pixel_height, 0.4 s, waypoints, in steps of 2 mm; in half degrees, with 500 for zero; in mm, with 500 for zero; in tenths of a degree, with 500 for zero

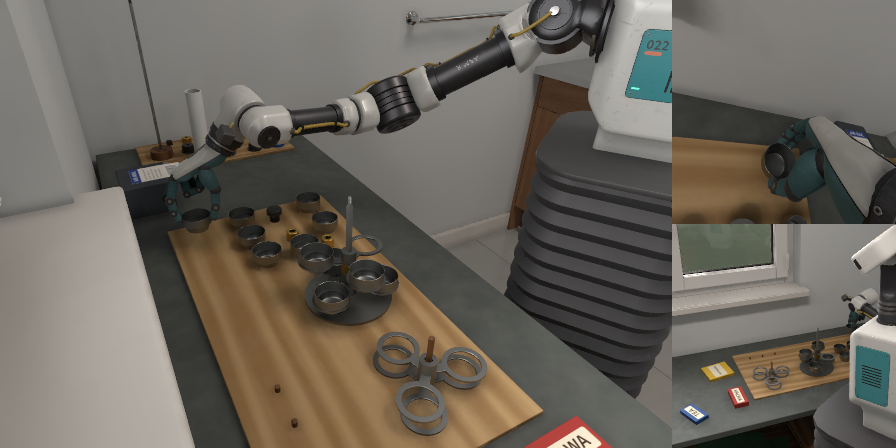R -273 459 788, 1 98 -18, -100 0 -6, 48, tips 15 15 124, 24 79 126, 7 78 126, -10 41 58, -21 40 53. Base. Camera 1320, 0 52 85, 100 0 0

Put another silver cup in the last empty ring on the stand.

R216207454499499499485t501511499i499494499m500495499r499501500l500501499 B500500500
